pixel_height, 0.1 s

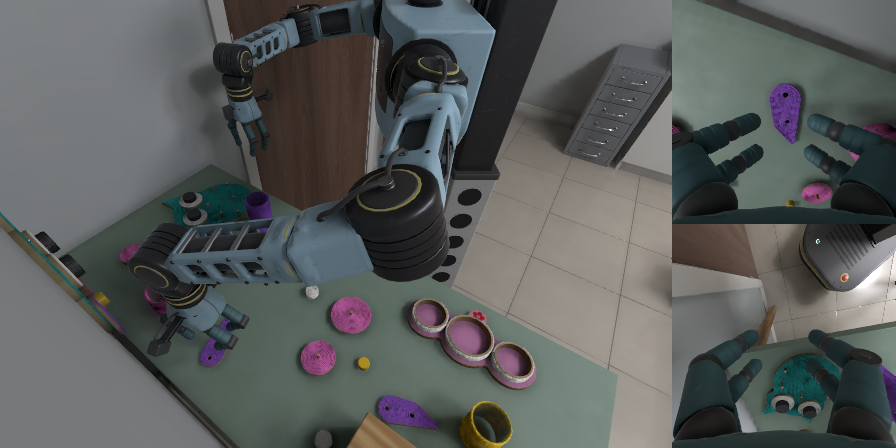R -235 517 810, 0 100 0, 69 0 -73, 51, tips 19 -34 131, 19 33 131, -19 33 131, -19 -33 131. L -221 570 284, 1 100 1, -94 1 33, 41, tips 18 28 112, 19 -29 113, -19 -29 113, -19 29 113. Base. Camera 618, 0 72 70, 100 1 0

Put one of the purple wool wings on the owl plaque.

R250143101500500500499t500500500i500500500m500500500r500500500 L212336039499499501499t500501500i500499500m500500500r500500500 B500500500
